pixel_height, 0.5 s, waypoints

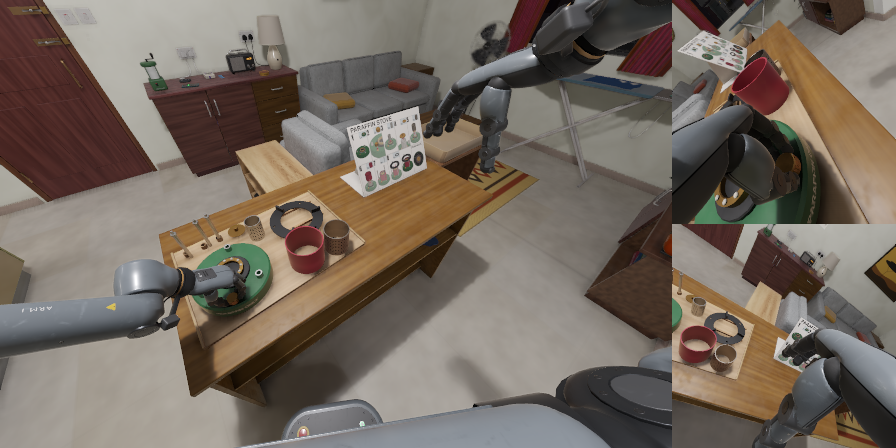R 195 174 336, 0 100 0, -36 0 93, 96, tips 17 -13 122, 29 106 123, 6 107 125, -18 107 121. L -282 579 271, 1 100 0, -73 1 -69, 20, tips 17 -28 123, 25 -65 124, 6 -64 124, -13 -42 56. Camera 660, 0 73 68, 100 0 0

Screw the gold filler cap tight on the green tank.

R457144486 L231296081500520501485t503475492i499513496m500512495r500500500
